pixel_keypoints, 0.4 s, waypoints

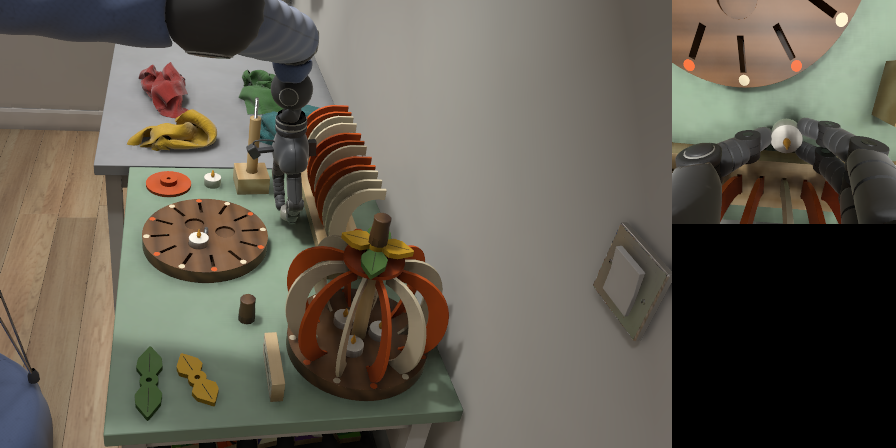R -95 -34 1409, -6 81 59, -22 -58 78, 26, tips 0 -24 176, 15 24 178, -15 25 178. Base. Camera 830, 13 -81 -57

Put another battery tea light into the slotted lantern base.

R432384465433468471430455463t500514495i500489496m500490497 B500500500
